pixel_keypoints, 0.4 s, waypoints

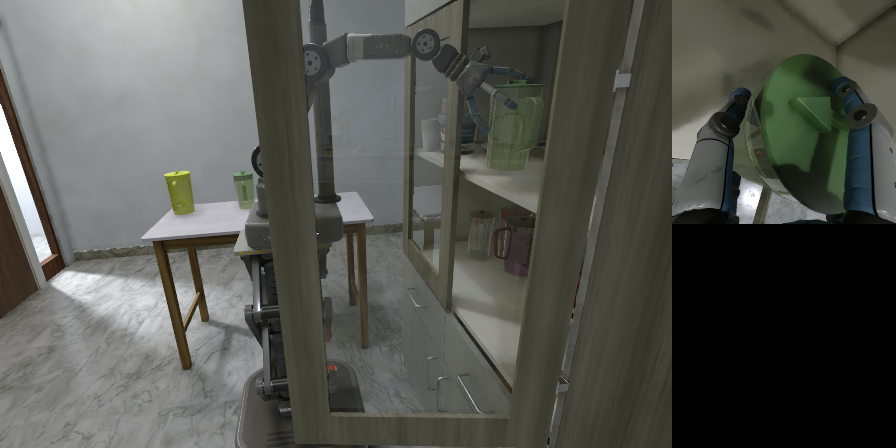R 392 -278 849, 81 59 -3, -28 34 -90, 95, tips 0 -46 131, 59 0 127, 0 63 126, -73 0 123. Camera 661, -5 -94 -34

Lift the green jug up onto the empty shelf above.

R645281506683324502693327518t500514500i493500501m500484502r502500501
